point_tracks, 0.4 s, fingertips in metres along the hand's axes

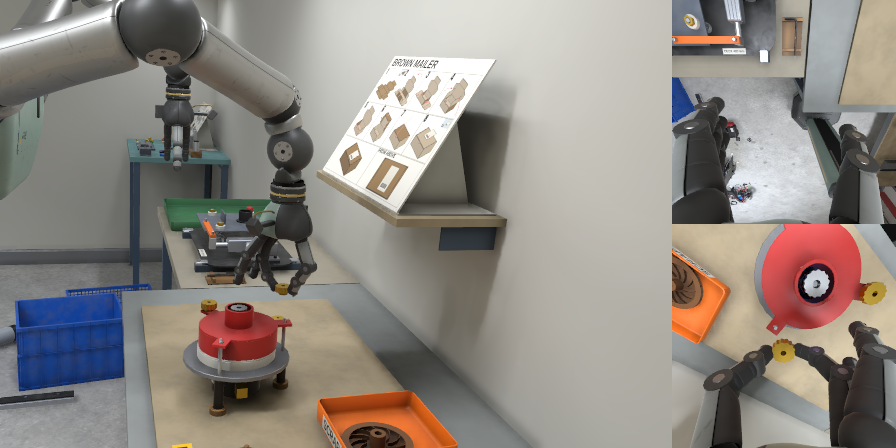R -91 103 1137, -7 97 24, -87 -17 46, 20, tips 0 -21 144, 23 79 145, 0 17 146, -23 79 145. L -395 -160 1636, -8 97 23, 24 24 -94, 126, tips 0 76 145, 23 -74 147, 0 -74 147, -23 -74 147. Base. Camera 572, 8 -97 -23
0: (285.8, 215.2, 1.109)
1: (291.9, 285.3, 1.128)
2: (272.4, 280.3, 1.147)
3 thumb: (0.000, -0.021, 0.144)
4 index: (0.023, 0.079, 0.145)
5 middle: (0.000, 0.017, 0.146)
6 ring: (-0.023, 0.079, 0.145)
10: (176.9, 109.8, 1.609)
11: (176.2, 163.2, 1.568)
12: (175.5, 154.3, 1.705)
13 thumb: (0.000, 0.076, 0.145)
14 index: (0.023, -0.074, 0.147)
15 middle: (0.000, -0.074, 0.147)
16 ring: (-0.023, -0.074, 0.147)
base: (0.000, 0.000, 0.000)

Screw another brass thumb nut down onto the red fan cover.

0: (288.0, 220.0, 1.096)
1: (290.9, 289.8, 1.119)
2: (277.7, 286.8, 1.129)
3 thumb: (0.000, -0.006, 0.139)
4 index: (0.023, 0.078, 0.145)
5 middle: (0.000, -0.004, 0.137)
10: (177.2, 109.9, 1.609)
11: (176.5, 163.3, 1.568)
12: (175.7, 154.4, 1.706)
